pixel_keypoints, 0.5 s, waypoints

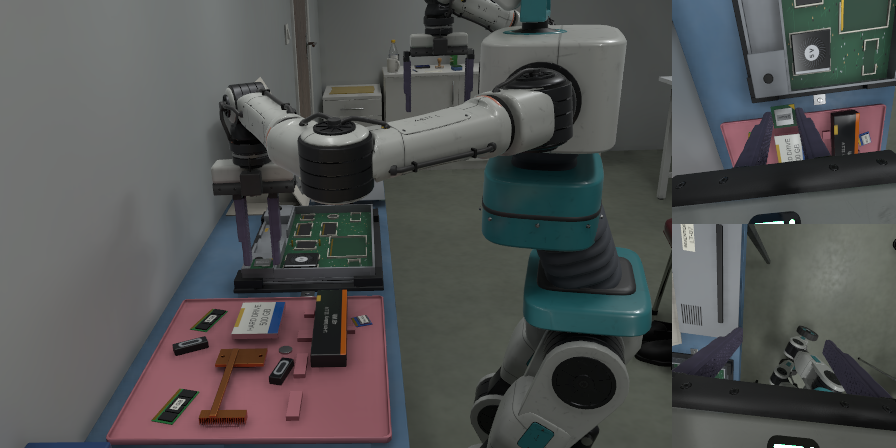R 244 -284 1537, 4 94 35, 100 -3 -5, 128. L -125 55 1082, 5 93 35, 100 -4 -3, 37. Base. Camera 503, -4 -94 -35

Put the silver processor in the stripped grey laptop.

R601246500 L439427561455527546434519571
